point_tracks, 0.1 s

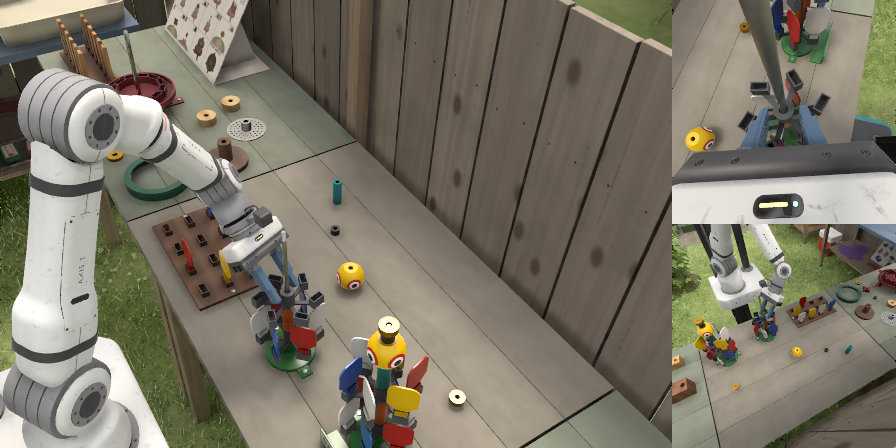R -96 117 1209, 49 84 23, -63 53 -57, 38. Base. Camera 1939, 1 -73 -68
0: (247.2, 232.0, 1.182)
1: (292.7, 278.2, 1.226)
2: (270.9, 296.9, 1.193)
base: (0.000, 0.000, 0.000)

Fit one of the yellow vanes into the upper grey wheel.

0: (233.4, 210.9, 1.178)
1: (278.3, 258.7, 1.223)
2: (255.6, 276.7, 1.191)
